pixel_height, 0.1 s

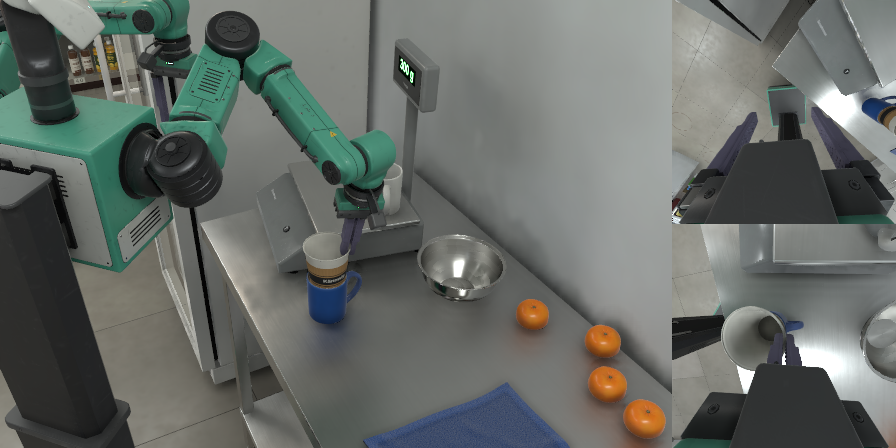R 22 720 938, -15 98 16, 97 12 21, 3. L -314 568 1174, 0 100 0, 95 0 -32, 80. Camera 878, 0 58 82, 100 0 0

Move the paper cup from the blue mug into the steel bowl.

R347233189500501500502 L183118310500500500500
